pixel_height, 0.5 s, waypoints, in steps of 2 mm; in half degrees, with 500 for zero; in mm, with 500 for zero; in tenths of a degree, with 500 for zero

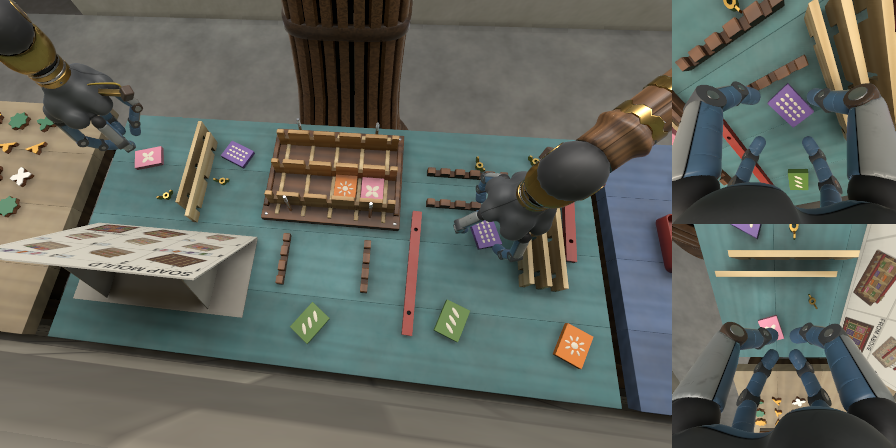R -517 617 437, 0 100 -1, -78 0 -63, 30, tips 0 -25 178, 25 0 179, 0 25 179, -25 0 179. L 294 713 248, -1 100 9, 98 0 20, 95, tips 0 57 179, 57 0 179, 0 -57 179, -57 0 179. Base. Camera 1604, -6 94 33, 100 6 0

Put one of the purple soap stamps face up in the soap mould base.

R122135494t500500500i500500500m500500500r500500500 L491216450509426492501t500500500i500500500m500500500r500500500 B500500500
